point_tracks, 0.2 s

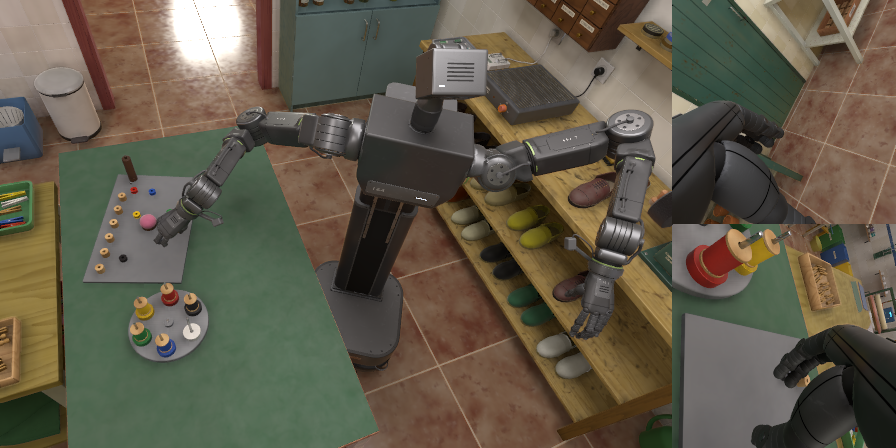R -467 36 1223, -37 32 87, -68 54 -49, 42, tips 13 12 104, 20 66 105, 6 67 106, -8 34 56, -18 33 50. L 533 202 968, -12 59 79, 18 -77 61, 81, tips 13 10 103, 18 -89 104, 3 -90 105, -11 -90 102, -24 -88 86. Base. Camera 1156, 12 -60 -79
0: (173.1, 222.0, 1.118)
1: (180.7, 229.6, 1.238)
2: (161.9, 241.7, 1.208)
3: (0.013, 0.012, 0.104)
4: (0.020, 0.066, 0.105)
5: (0.006, 0.067, 0.106)
6: (-0.008, 0.034, 0.056)
7: (-0.018, 0.033, 0.050)
10: (604.0, 287.1, 0.873)
11: (567.5, 292.9, 0.999)
12: (574.6, 333.1, 0.938)
13: (0.013, 0.010, 0.103)
14: (0.018, -0.089, 0.104)
15: (0.003, -0.090, 0.105)
16: (-0.011, -0.090, 0.102)
17: (-0.024, -0.088, 0.086)
base: (0.000, 0.000, 0.000)

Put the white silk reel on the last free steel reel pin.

0: (173.1, 211.1, 1.162)
1: (179.9, 216.4, 1.283)
2: (160.7, 226.6, 1.254)
3: (0.013, 0.013, 0.104)
5: (0.006, 0.066, 0.106)
7: (-0.018, 0.033, 0.049)
10: (604.0, 287.0, 0.873)
11: (567.5, 292.9, 0.999)
12: (574.5, 333.0, 0.938)
